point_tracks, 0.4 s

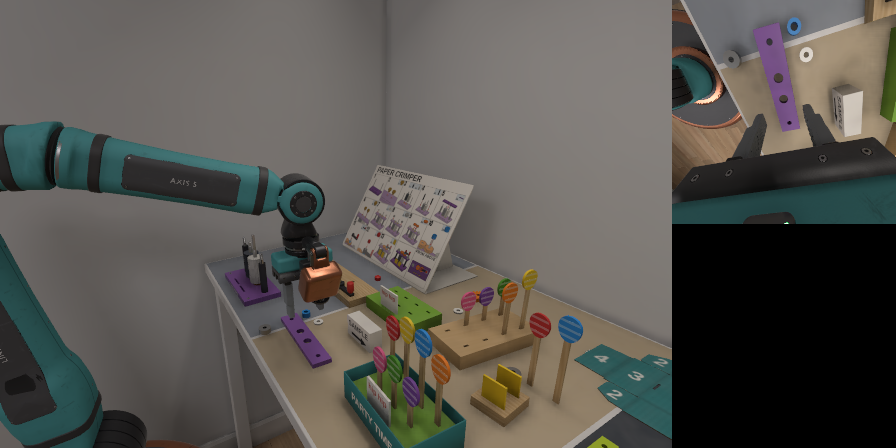R -62 166 769, 3 95 30, 89 -16 42, 52. Base. Camera 1281, -4 -95 -31
0: (300.8, 250.1, 0.732)
1: (287.5, 310.2, 0.754)
2: (320.7, 301.1, 0.784)
base: (0.000, 0.000, 0.000)

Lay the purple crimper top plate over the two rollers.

0: (297.5, 256.8, 0.754)
1: (284.7, 315.0, 0.776)
2: (317.0, 306.0, 0.806)
